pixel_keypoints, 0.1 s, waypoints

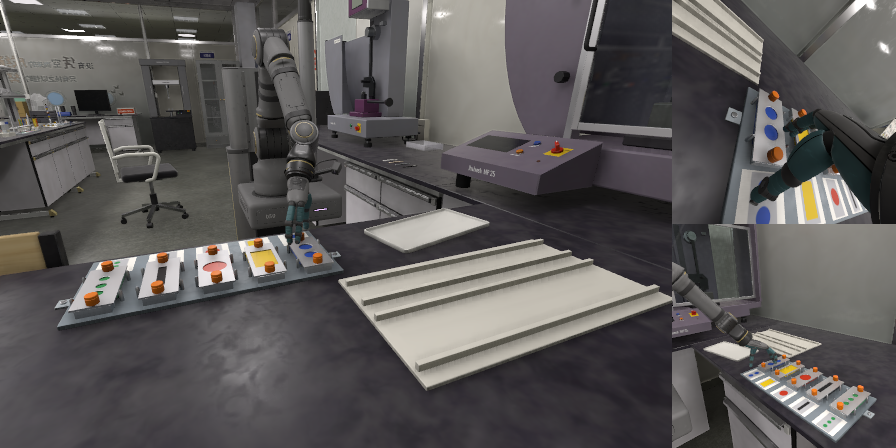R -75 17 738, 0 96 28, -15 28 -95, 81, tips 13 -10 103, 18 86 105, 3 89 105. Base. Camera 1112, -1 -94 -35

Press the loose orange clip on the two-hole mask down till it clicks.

R460370461468452465456467461t500500500i500503499m500500500 B500499500
